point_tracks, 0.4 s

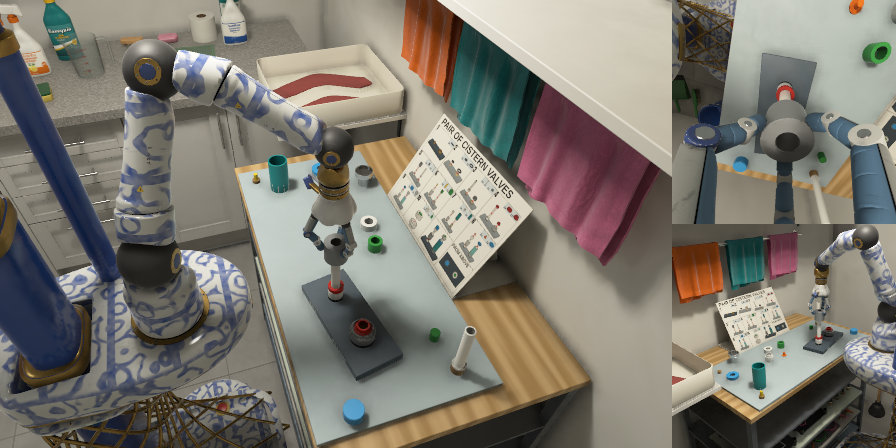R -3 43 1041, 0 72 69, 99 -9 9, 46, tips 0 -28 146, 28 17 146, -27 16 146. Base. Camera 1815, 0 -72 -70
0: (333.2, 201.3, 0.958)
1: (318.5, 244.2, 1.038)
2: (348.4, 241.4, 1.044)
3: (0.000, -0.028, 0.146)
4: (0.028, 0.017, 0.146)
5: (-0.027, 0.016, 0.146)
base: (0.000, 0.000, 0.000)

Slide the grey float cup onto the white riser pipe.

0: (333.3, 216.9, 0.988)
1: (322.3, 257.1, 1.069)
2: (344.9, 254.9, 1.073)
3: (0.000, -0.016, 0.142)
4: (0.012, 0.007, 0.139)
5: (-0.011, 0.008, 0.140)
